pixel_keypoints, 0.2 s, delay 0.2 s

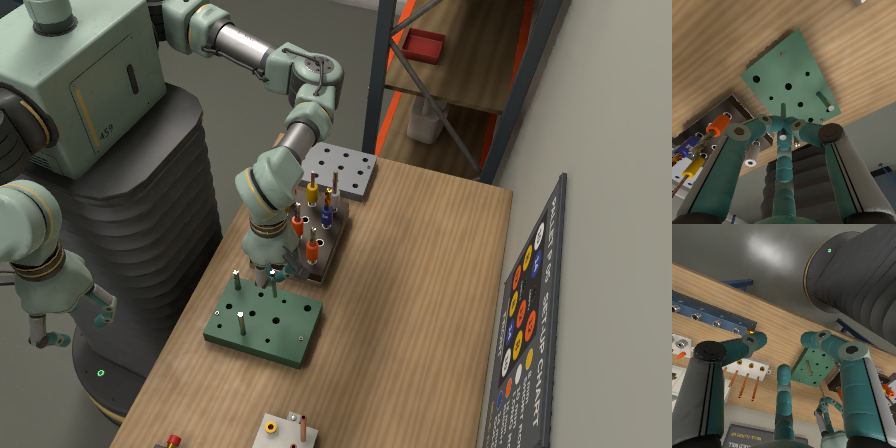R -378 142 836, -5 62 78, 41 -70 58, 45, tips 0 -31 146, 26 15 146, -26 15 146. L -114 95 1039, -4 63 78, -36 72 -60, 2, tips 0 8 146, 8 -4 146, -10 -5 146. Base. Camera 1041, 5 -62 -78

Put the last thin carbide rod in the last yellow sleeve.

R215576500227672498258615501t500500500i500500500m500500500 L447427535447498535450487531t500492495i486505492m513507492 B500500500
